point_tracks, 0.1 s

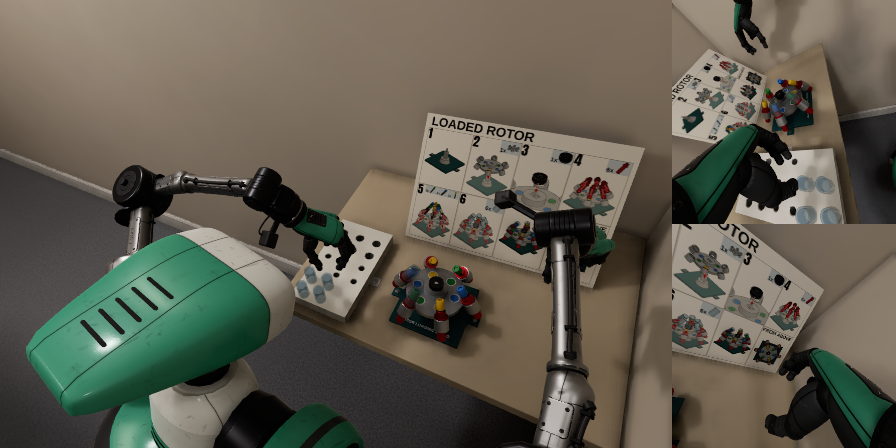R 400 72 766, 13 67 73, 76 -54 36, 59, tips 15 10 124, 24 83 126, 6 84 125, -10 40 66, -21 39 59. L -15 81 901, 7 70 71, -100 4 7, 27, tips 16 -26 124, 23 -68 125, 6 -68 125, -9 -40 66, -21 -40 60. Base. Camera 806, -12 -67 -73
0: (579.7, 217.7, 0.678)
1: (547.6, 276.6, 0.751)
2: (572.7, 251.1, 0.780)
3: (0.015, 0.010, 0.124)
4: (0.024, 0.083, 0.126)
5: (0.006, 0.084, 0.125)
6: (-0.010, 0.040, 0.066)
7: (-0.021, 0.039, 0.059)
10: (322.7, 221.2, 0.816)
11: (316.8, 261.9, 0.903)
12: (339.2, 261.2, 0.900)
13: (0.016, -0.026, 0.124)
14: (0.023, -0.068, 0.125)
15: (0.006, -0.068, 0.125)
16: (-0.009, -0.040, 0.066)
17: (-0.021, -0.040, 0.060)
base: (0.000, 0.000, 0.000)

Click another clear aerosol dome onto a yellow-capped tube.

0: (580.0, 217.8, 0.678)
1: (547.8, 276.7, 0.751)
2: (573.0, 251.2, 0.780)
5: (0.006, 0.083, 0.126)
10: (315.7, 230.5, 0.834)
11: (312.6, 268.5, 0.923)
12: (334.5, 266.9, 0.920)
13: (0.016, -0.026, 0.125)
14: (0.023, -0.067, 0.125)
16: (-0.010, -0.041, 0.066)
